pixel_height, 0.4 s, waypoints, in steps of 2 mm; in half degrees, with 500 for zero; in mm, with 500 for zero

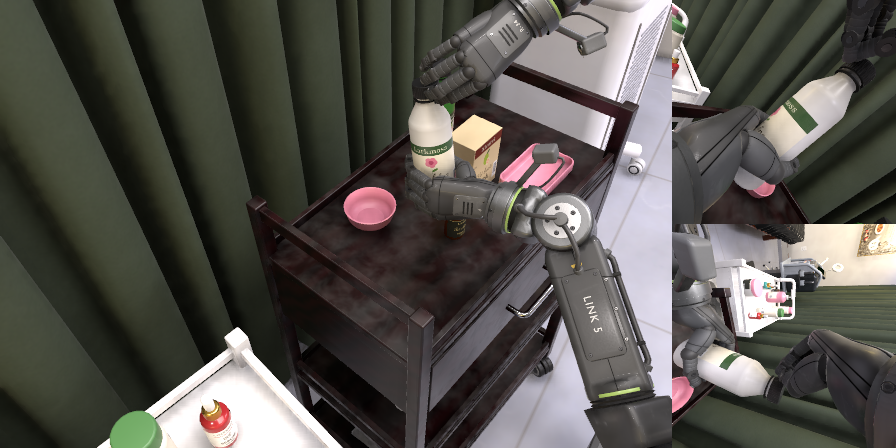R 91 413 585, -62 71 33, -51 -4 -86, 0, tips 12 43 99, 16 46 104, 4 47 104, -11 44 102, -23 46 92. L 81 538 612, -31 10 95, 95 1 31, 17, tips 14 -24 102, 17 -60 105, 4 -46 103, -10 -58 102, -22 -61 91. Camera 1440, -6 73 68, 100 8 0

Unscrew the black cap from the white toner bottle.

R440091513500500500516t501479506i501510501m499510501r500511500l500510500 L426158451501500500485t501470488i500505499m500515492r500500500l501505500
